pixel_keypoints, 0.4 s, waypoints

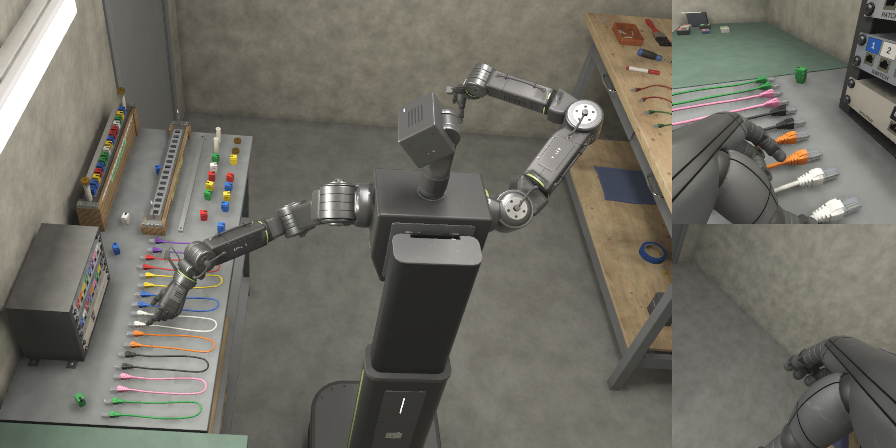R 364 -337 2106, -8 70 71, -2 -71 70, 81, tips 13 -10 103, 18 89 104, 3 90 105, -11 90 102, -24 88 86. L -492 236 1888, -70 49 51, 1 -72 70, 36, tips 12 -6 104, 13 -73 105, 5 -36 62, -8 -34 55, -18 -33 50. Base. Camera 1588, 8 -70 -71

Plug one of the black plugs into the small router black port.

R629279500623345500618315500 L329608509306623510301651507t500500500i500500500m500500500r500500500l500500500 B500500500
